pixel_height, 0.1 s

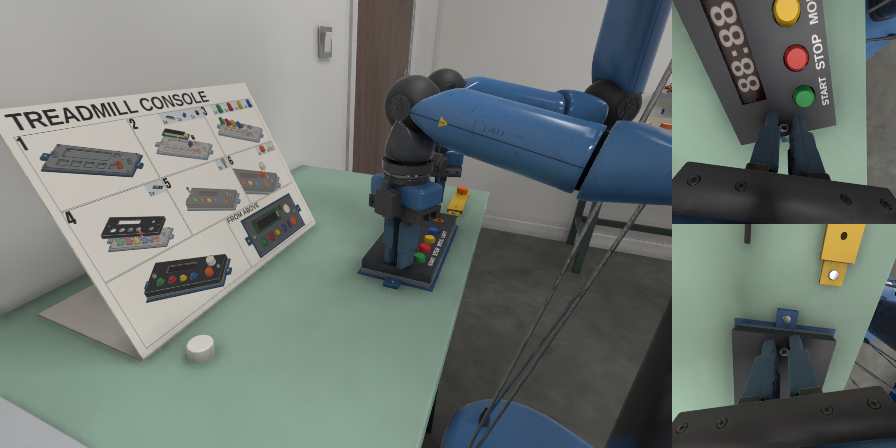R 192 290 729, 0 100 1, 99 0 -12, 15. L 102 290 529, 0 100 0, 65 0 -76, 15. Base. Camera 328, 1 41 91, 100 -2 0

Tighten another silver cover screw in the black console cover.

R428206039500445500500 L398254038500445500500 B500500500
